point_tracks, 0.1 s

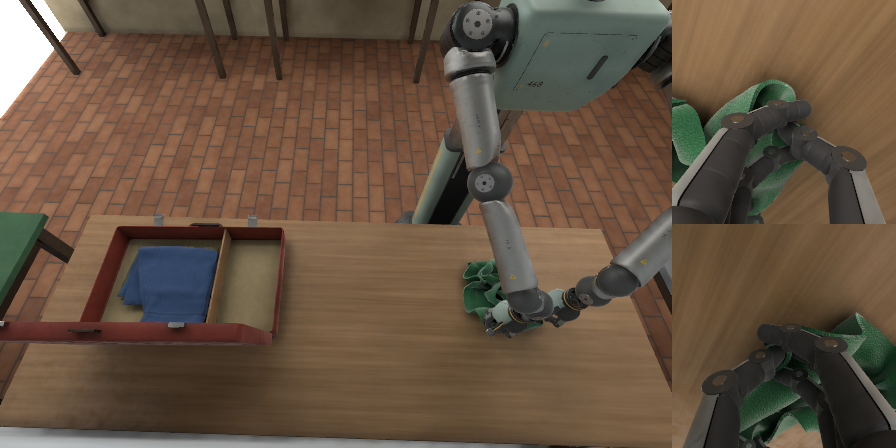R 490 313 1043, -3 49 87, -59 -71 38, 0, tips 0 -7 145, 23 -12 139, 0 10 147, -23 -6 142. L 646 283 1060, -3 48 88, 46 79 -42, 0, tips 0 4 142, 23 13 139, 0 -14 148, -23 11 139. Base. Camera 1100, 1 -51 -86
0: (512.4, 314.5, 0.938)
1: (495.9, 326.8, 1.039)
2: (490.9, 321.5, 1.047)
3: (0.000, -0.007, 0.145)
4: (0.023, -0.012, 0.139)
5: (0.000, 0.010, 0.147)
6: (-0.023, -0.006, 0.142)
10: (564.8, 302.5, 0.955)
11: (543.0, 315.9, 1.056)
12: (538.5, 310.1, 1.064)
13: (0.000, 0.004, 0.142)
14: (0.023, 0.013, 0.139)
15: (0.000, -0.014, 0.148)
16: (-0.023, 0.011, 0.139)
base: (0.000, 0.000, 0.000)

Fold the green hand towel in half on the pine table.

0: (512.9, 309.9, 0.923)
1: (496.8, 323.2, 1.024)
2: (492.0, 317.5, 1.032)
3: (0.000, 0.024, 0.123)
4: (0.023, -0.013, 0.138)
5: (0.000, -0.014, 0.136)
6: (-0.023, -0.014, 0.137)
10: (569.4, 299.7, 0.938)
11: (547.2, 314.2, 1.037)
12: (542.6, 308.4, 1.046)
13: (0.000, -0.020, 0.125)
14: (0.023, 0.015, 0.137)
15: (0.000, 0.011, 0.137)
16: (-0.023, 0.012, 0.138)
